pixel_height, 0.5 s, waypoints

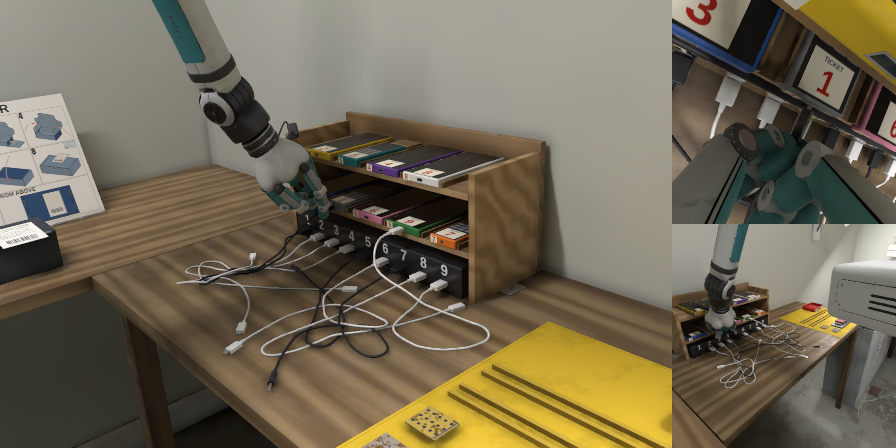R -60 375 1106, 51 85 16, 28 1 -96, 4, tips 0 -1 142, -21 7 90, 3 13 148, 15 2 113, 9 -5 116. Base. Camera 459, -2 34 94, 100 7 0

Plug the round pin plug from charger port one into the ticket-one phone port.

R319207086501500499506t500514490i501500504m492480487r497485485l508510484
